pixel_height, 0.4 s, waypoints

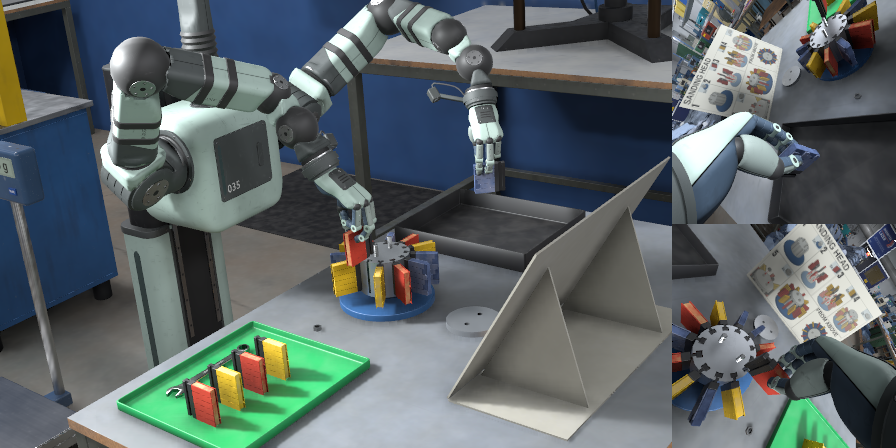R -26 629 1533, -4 100 8, 81 8 -58, 7, tips 13 31 105, 18 52 104, 3 50 103, -8 34 56. L 223 625 1799, -1 99 10, -11 -10 99, 7, tips 13 -28 104, 20 -47 106, 5 -48 105, -8 -36 47. Base. Camera 784, -3 37 93, 100 9 0

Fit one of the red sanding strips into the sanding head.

R354232155500500500493t500513496i499494498m500494497r500500500 L498197079500512500493t502486495i498508497m500506498r500500500 B500500500
